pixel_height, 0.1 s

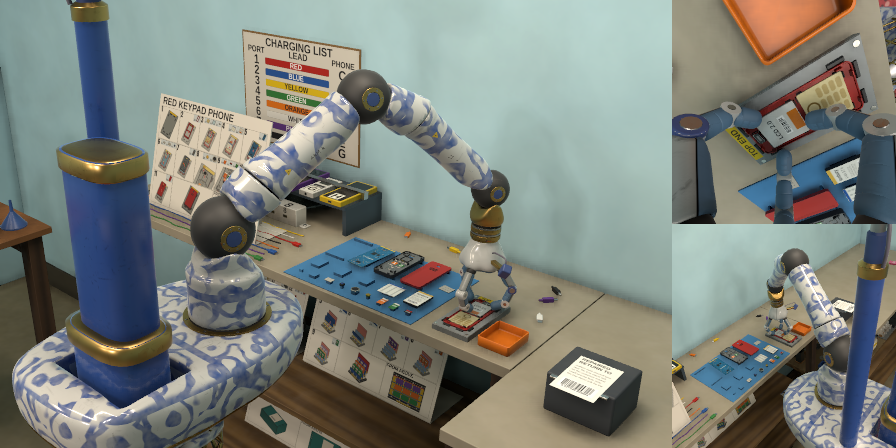R 289 817 1484, -4 100 -5, -98 -3 21, 51, tips 0 -34 135, 29 17 134, -29 17 135. Base. Camera 838, 0 39 92, 100 0 0

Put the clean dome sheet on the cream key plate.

R477303024500500500501t500500500i500500500m500500500 B500500500
